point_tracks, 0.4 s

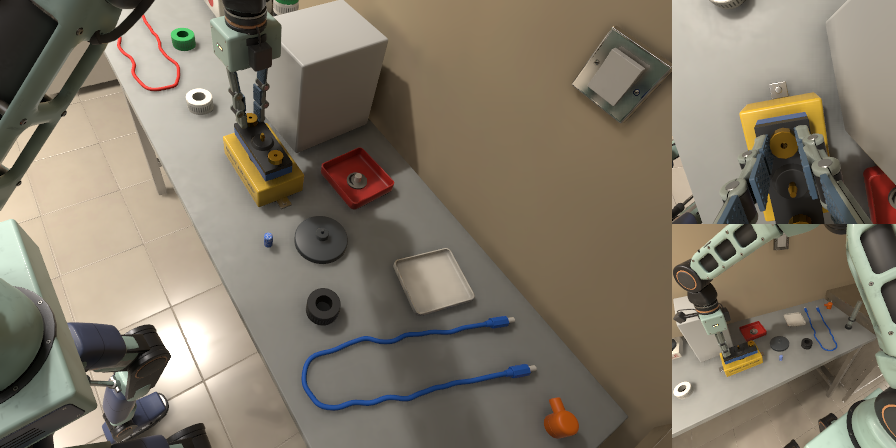R -162 -210 797, -13 56 82, 79 -44 42, 25. Base. Camera 675, 14 -55 -82
0: (246.7, 55.9, 0.699)
1: (238.6, 115.7, 0.788)
2: (259.6, 108.0, 0.807)
base: (0.000, 0.000, 0.000)

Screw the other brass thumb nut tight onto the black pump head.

0: (246.3, 56.1, 0.698)
1: (240.5, 109.4, 0.798)
2: (258.2, 114.7, 0.796)
